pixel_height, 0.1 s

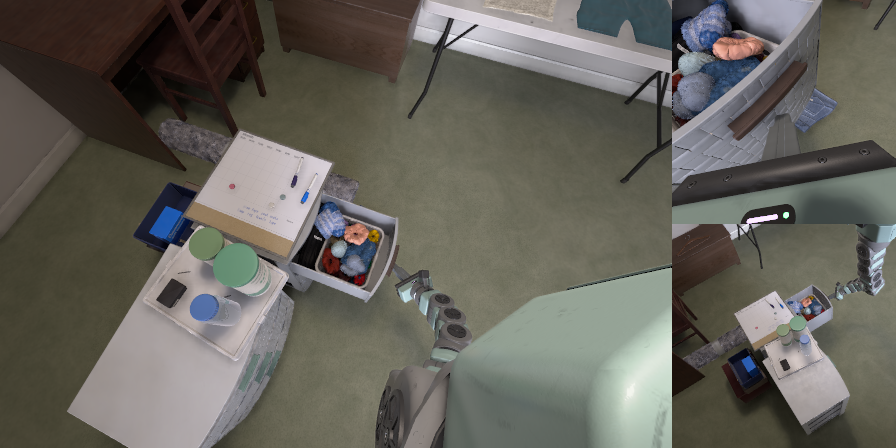R 213 1065 245, -35 67 65, 88 0 47, 0. Base. Camera 1173, 0 93 36, 100 0 0

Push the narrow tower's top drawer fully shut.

R393266108500500500501 B500500500
